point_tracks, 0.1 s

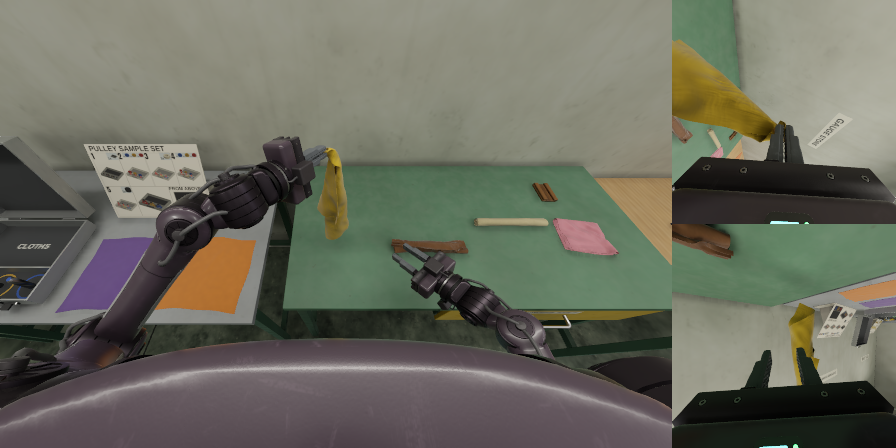R 183 80 619, -61 -47 64, -76 59 -29, 35. L -34 -150 470, 53 -56 64, -15 -80 -58, 2. Base. Head 0 56. Camera 1642, 0 -56 -83
0: (440.7, 279.7, 0.542)
1: (407.7, 246.0, 0.627)
2: (394.4, 258.4, 0.611)
10: (279.2, 175.9, 0.393)
11: (317.6, 146.5, 0.463)
12: (319.7, 156.8, 0.476)
base: (0.000, 0.000, 0.000)
head: (-0.002, 0.978)

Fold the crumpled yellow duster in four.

0: (440.1, 280.9, 0.542)
1: (407.3, 246.8, 0.626)
2: (393.9, 258.8, 0.609)
10: (278.6, 175.1, 0.387)
11: (316.6, 142.8, 0.455)
12: (318.0, 152.6, 0.468)
